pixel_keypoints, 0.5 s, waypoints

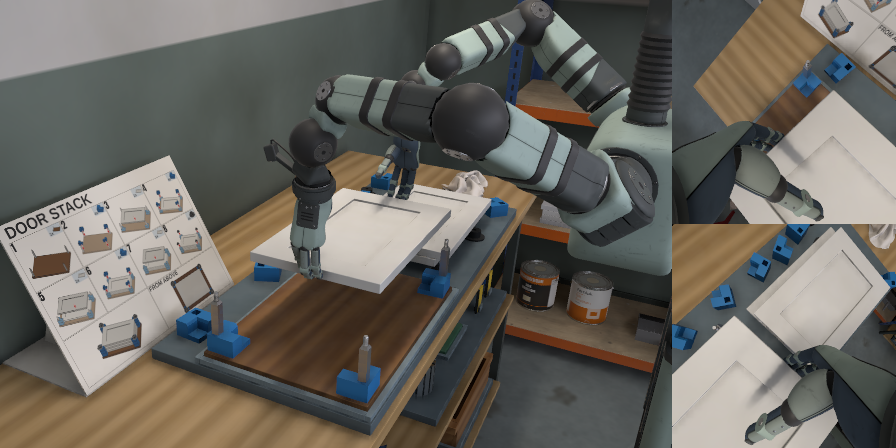R 101 -76 1378, -45 85 -27, 33 44 83, 81, tips 12 -10 103, 18 89 104, 3 91 105, -10 90 102. L -35 32 1126, 21 35 91, 28 -91 29, 81, tips 13 10 103, 18 -88 104, 3 -91 105, -11 -90 102. Base. Camera 716, 3 -91 -41

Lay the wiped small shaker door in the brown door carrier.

R558426477526481474537515469t500501500i500491502m500472500r499484503 L442558488473545488456626493t500500500i499509503m500528501r500516503 B500500500
